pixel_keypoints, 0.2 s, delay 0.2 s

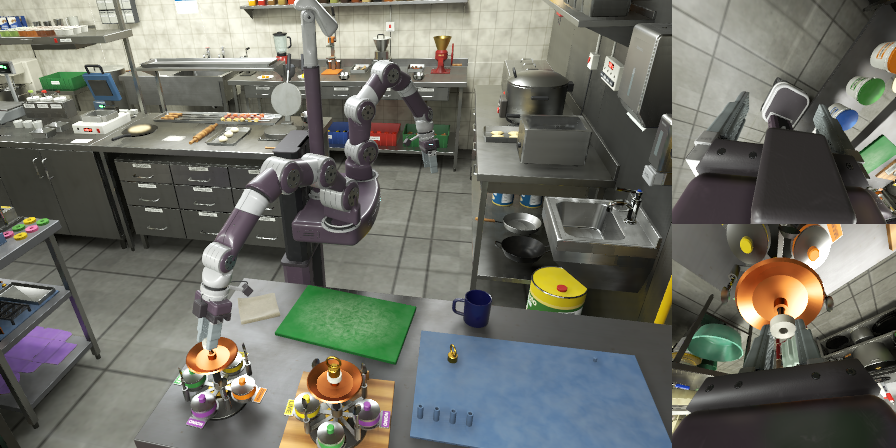R -323 293 1194, -20 95 25, 71 32 -62, 32. L 402 -241 2012, 20 91 35, 9 34 -94, 94. Base. Camera 1041, -5 -87 -50

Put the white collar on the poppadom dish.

R378610503367669500376680505 L589373500 B500500500
